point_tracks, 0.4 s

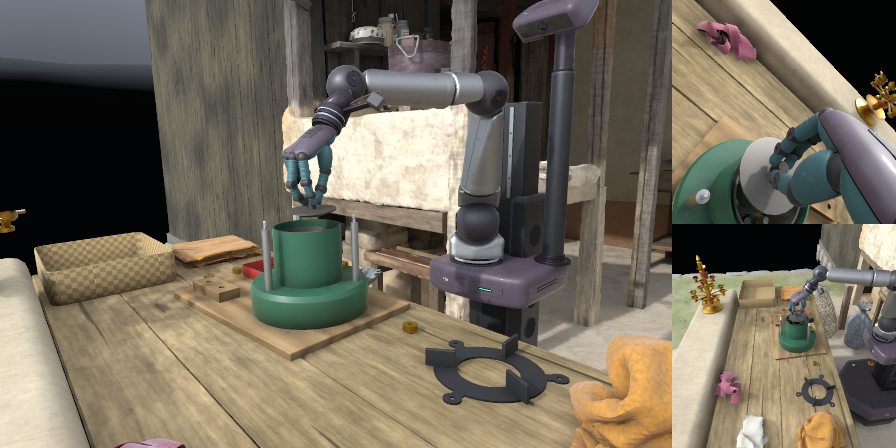R -43 -48 850, 4 98 18, -71 16 -69, 5, tips 15 36 124, 24 53 125, 5 58 125, -10 43 56, -22 41 51. Base. Camera 347, -4 -98 -19
0: (308.8, 130.9, 0.828)
1: (316.8, 196.4, 0.858)
2: (306.9, 198.0, 0.841)
3: (0.015, 0.036, 0.124)
4: (0.024, 0.053, 0.125)
5: (0.005, 0.058, 0.125)
6: (-0.010, 0.043, 0.056)
7: (-0.022, 0.041, 0.051)
base: (0.000, 0.000, 0.000)

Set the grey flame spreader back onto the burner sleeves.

0: (302.0, 151.9, 0.860)
1: (309.0, 214.5, 0.889)
2: (300.9, 216.0, 0.876)
3: (0.016, 0.054, 0.117)
4: (0.022, 0.046, 0.122)
5: (0.005, 0.046, 0.119)
7: (-0.021, 0.041, 0.051)
